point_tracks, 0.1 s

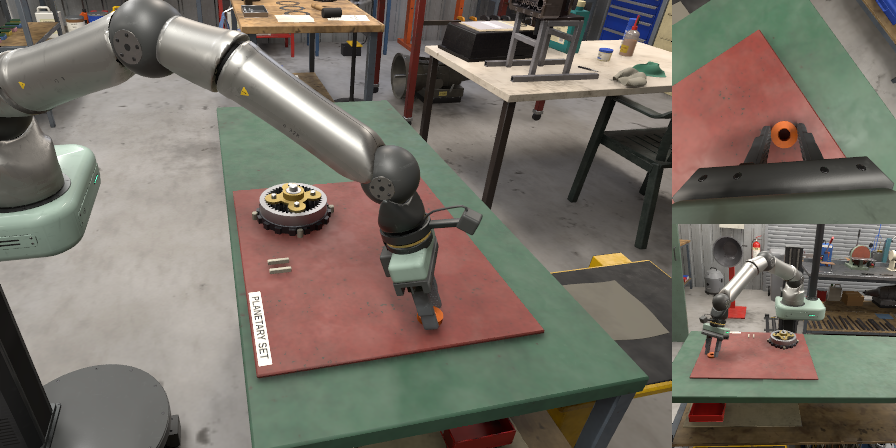R 140 127 739, 32 85 42, -26 51 -82, 37. Camera 525, 4 -84 -54
0: (409.4, 241.6, 0.688)
1: (432.5, 297.3, 0.762)
2: (428.4, 322.5, 0.715)

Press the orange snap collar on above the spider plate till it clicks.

0: (409.5, 241.6, 0.688)
1: (431.2, 305.2, 0.747)
2: (429.8, 314.0, 0.730)
